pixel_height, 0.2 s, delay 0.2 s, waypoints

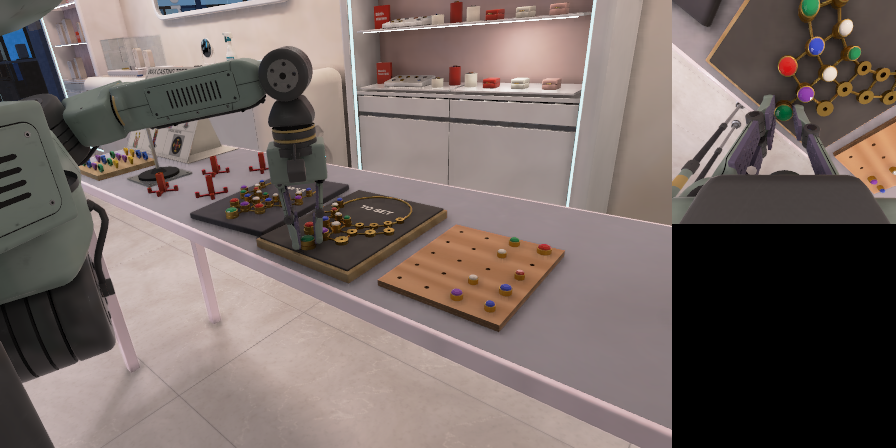R -73 300 653, 0 100 1, 100 0 6, 22. Base. Camera 346, -3 40 91, 100 9 0

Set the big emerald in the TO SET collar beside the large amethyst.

R306230048500501500506 B500500500
